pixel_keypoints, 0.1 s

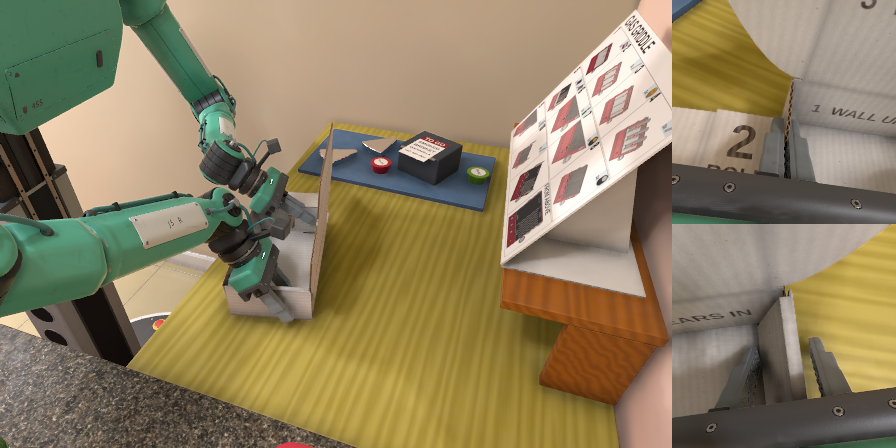R -84 141 780, 52 74 42, -6 53 -85, 46. L -60 -17 954, 81 51 29, -10 60 -79, 2. Base. Camera 617, 0 -79 -61

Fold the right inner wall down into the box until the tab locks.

R410547498454602495449637501 L422446504470493505471486500 B500500500
